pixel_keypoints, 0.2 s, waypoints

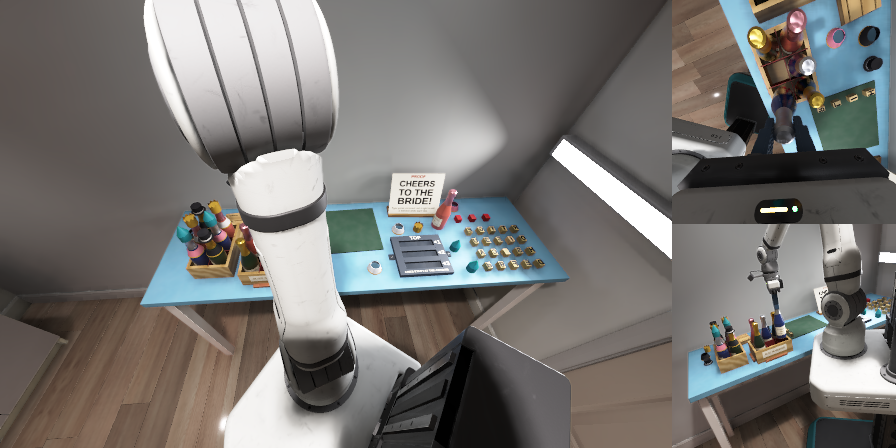R -163 9 681, 0 66 75, 18 -74 65, 26. Base. Head -57 49. Camera 765, 0 -66 -75

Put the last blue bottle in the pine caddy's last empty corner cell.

R432457506440509518443501493 B500500500 E501500
